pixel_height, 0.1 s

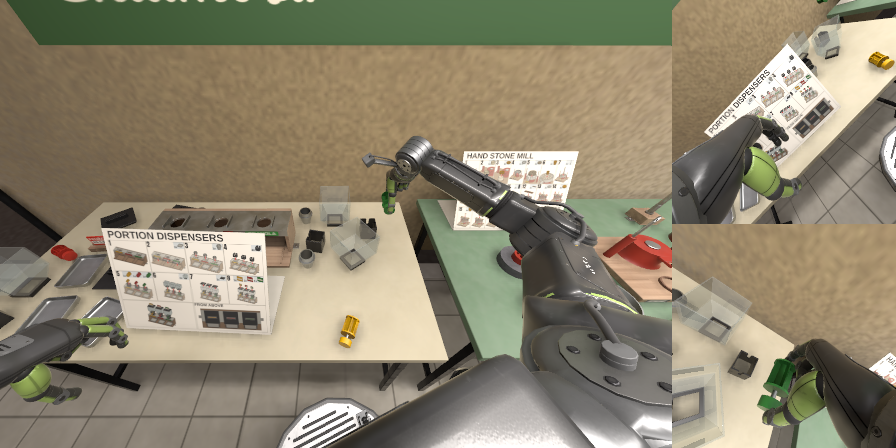R 172 452 563, -1 100 -8, 10 8 99, 55, tips 15 -1 125, 15 93 126, 6 45 63, -10 43 56, -22 42 51. L -393 422 97, 0 100 0, -24 0 -97, 59, tips 15 -10 125, 24 -84 125, 6 -84 126, -10 -40 66, -22 -39 60. Base. Head -21 45. Camera 675, 0 71 71, 100 0 0

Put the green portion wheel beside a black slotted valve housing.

R393201193500503500484t500510501i500489501r500500500l500500500 L094364253500500500499t500500500i500499500m500500500r500500499l500500500 B500500500
